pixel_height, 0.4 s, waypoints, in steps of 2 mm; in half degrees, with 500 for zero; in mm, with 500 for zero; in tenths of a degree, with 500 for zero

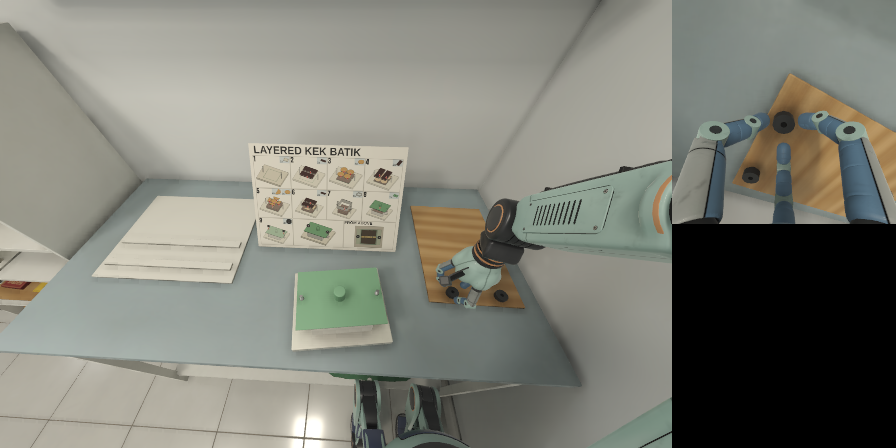R 301 534 239, -1 100 0, 11 0 99, 39, tips 0 -27 146, 23 13 146, -24 13 147. Base. Camera 1400, 0 76 64, 100 0 0

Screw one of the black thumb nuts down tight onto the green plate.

R452290424500494500501t500500500i500500500m500500500 B500500500
